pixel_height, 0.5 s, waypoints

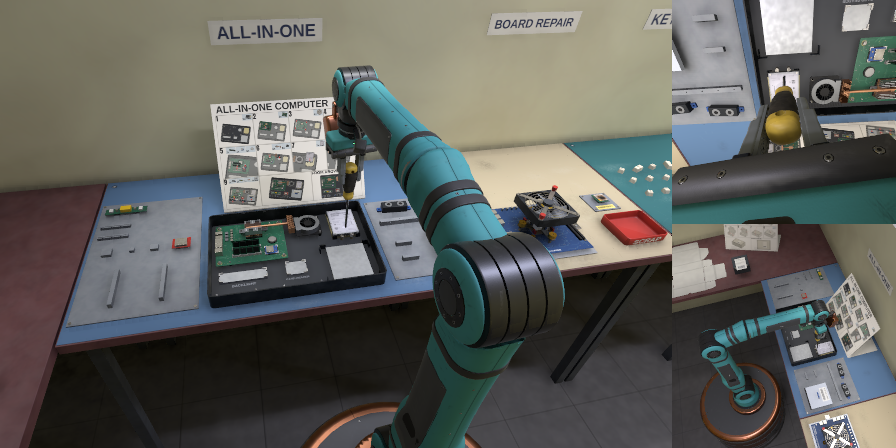R 52 586 859, 0 100 0, -93 0 -37, 31. Camera 786, 2 65 76, 100 -3 0

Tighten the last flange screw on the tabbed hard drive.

R352175199500359500491
